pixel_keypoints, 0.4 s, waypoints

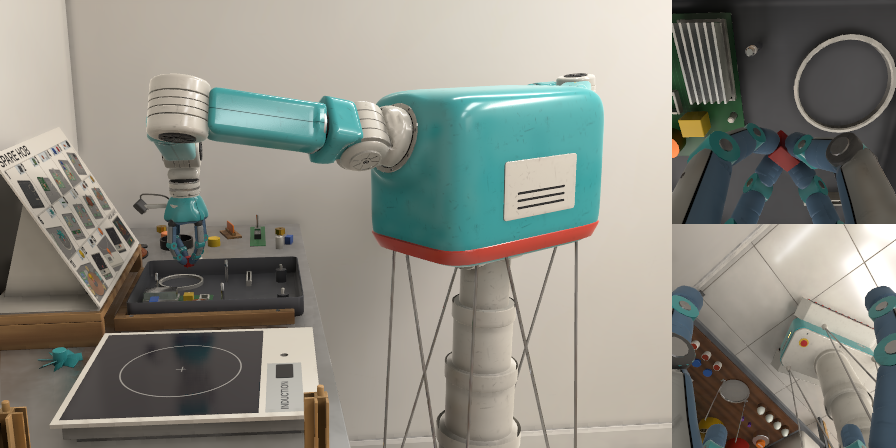R 318 -92 1925, 0 97 23, 24 22 -95, 126, tips 0 -73 123, 72 0 123, 0 72 123, -72 0 123. L -293 66 1473, 1 97 24, -76 -14 63, 6, tips 0 10 123, 13 0 123, 0 -9 123, -12 0 123. Base. Camera 1296, 0 -97 -24

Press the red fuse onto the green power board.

R622377500 L357468473356558469366558478t500485491i477500486m500522484r523500485 B500500500
